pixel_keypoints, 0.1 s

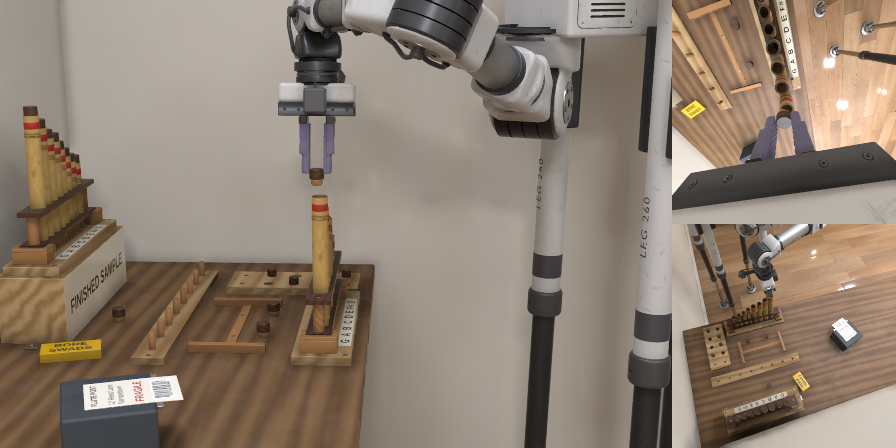R -29 -87 1466, -1 99 11, 100 2 -9, 21. Base. Camera 1308, -1 -97 -24

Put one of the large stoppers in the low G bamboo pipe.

R482293497469415497493416497 B500500500
